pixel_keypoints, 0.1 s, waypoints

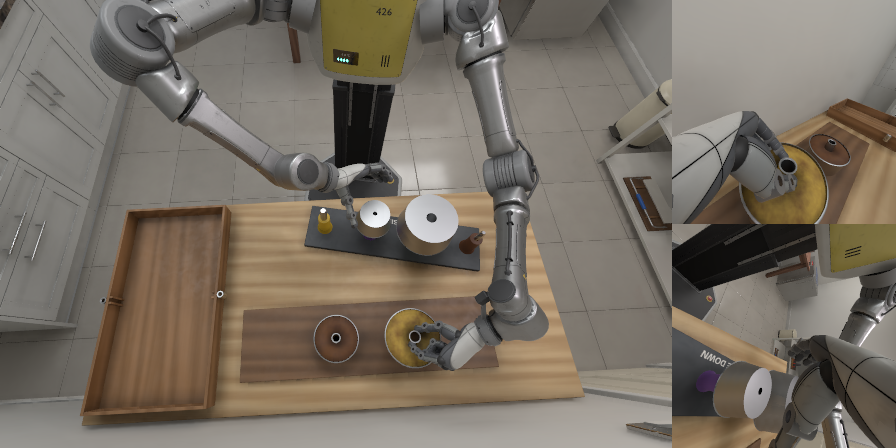R 84 -57 798, 54 65 53, 56 -75 36, 104, tips 7 -26 126, 25 128 125, 6 128 126, -11 128 122. L 193 271 742, -63 0 78, 42 -84 34, 12, tips 15 -31 134, 17 -70 135, 7 -48 68, -11 -47 60. Base. Camera 937, -1 -38 -92

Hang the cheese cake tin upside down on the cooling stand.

R489395483510475418532431462t500499500i500501499m500501500r500502499 L632674377580643391577657395t501478493i503522493m500501501r500500500 B500500500
